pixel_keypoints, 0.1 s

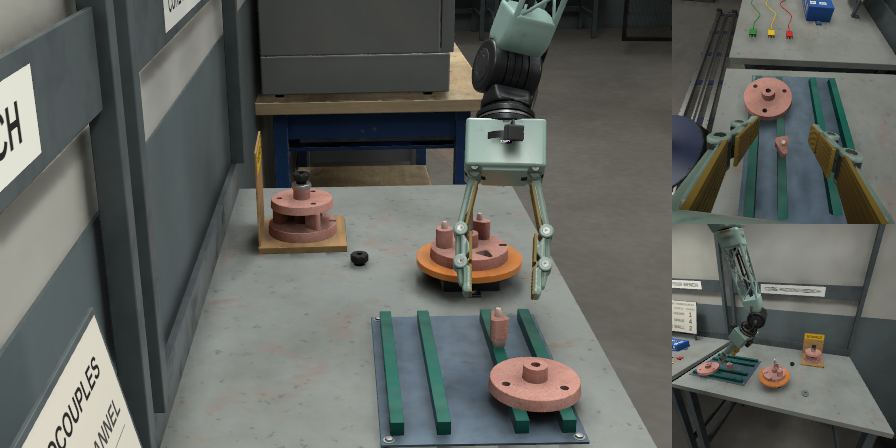R 239 82 1386, -8 95 -31, -99 -3 14, 84. Base. Camera 683, -2 -94 -35

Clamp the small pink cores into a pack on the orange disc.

R664474502686591504640588500 B500500500
